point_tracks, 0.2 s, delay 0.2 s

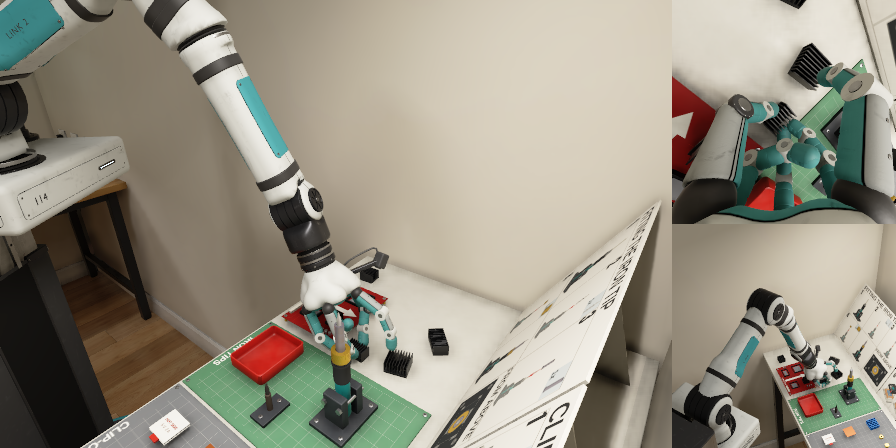R 28 205 696, 37 92 11, -67 34 -66, 16, tips 0 -24 146, 66 -21 147, 7 10 147, -7 10 147, 20 7 93. Base. Camera 1324, -5 -90 -42
0: (325.3, 280.4, 0.683)
1: (358.6, 340.0, 0.708)
2: (344.8, 351.5, 0.684)
3: (0.000, -0.024, 0.146)
4: (0.066, -0.021, 0.147)
5: (0.007, 0.010, 0.147)
6: (-0.007, 0.010, 0.147)
7: (0.020, 0.007, 0.093)
base: (0.000, 0.000, 0.000)

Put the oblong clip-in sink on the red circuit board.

0: (323.8, 269.8, 0.677)
1: (355.0, 331.9, 0.698)
2: (347.2, 338.8, 0.684)
3: (0.000, -0.015, 0.142)
5: (0.004, 0.003, 0.143)
6: (-0.003, 0.003, 0.142)
